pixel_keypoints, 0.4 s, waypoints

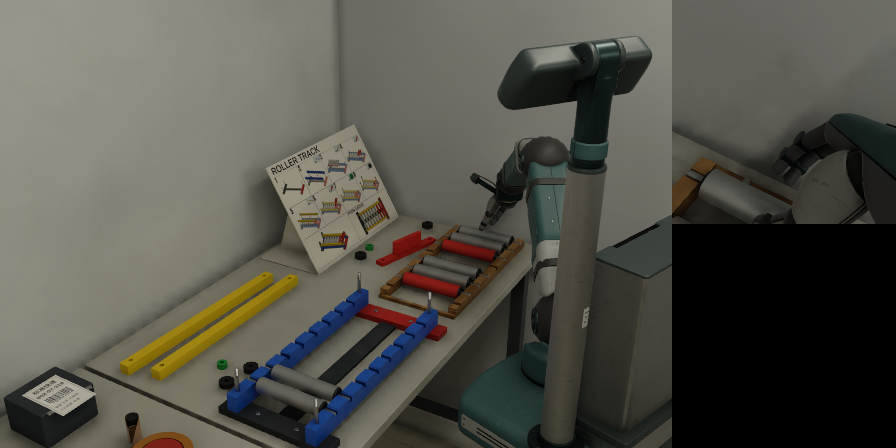R 410 -4 2153, -36 74 58, 55 -34 77, 40, tips 15 19 125, 24 75 126, 6 74 125. Base. Camera 955, -2 -91 -41

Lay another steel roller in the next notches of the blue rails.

R670465506644521504653508507t500500500i500501500m500500500 B500500500
